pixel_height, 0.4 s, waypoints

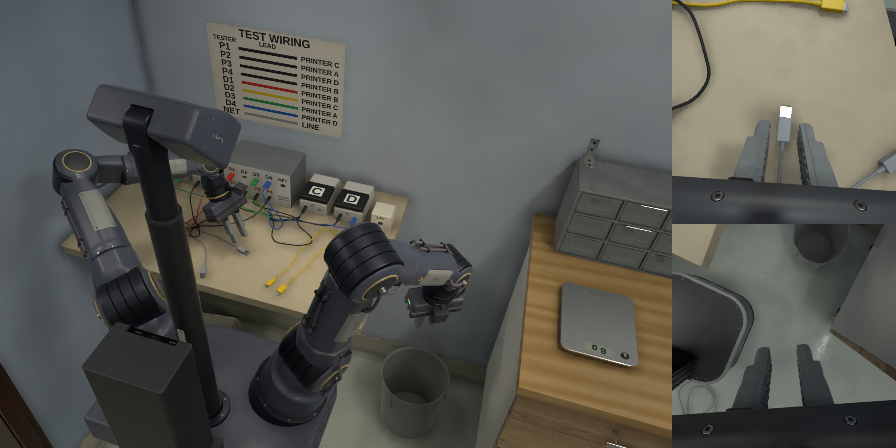R 224 980 791, -4 98 20, 98 0 20, 22. L -238 1058 1142, 34 90 -25, -59 0 -81, 23. Base. Camera 1116, 2 66 75, 100 -3 0

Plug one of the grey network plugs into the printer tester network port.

R424320135 L239247013500501500500 B500500500
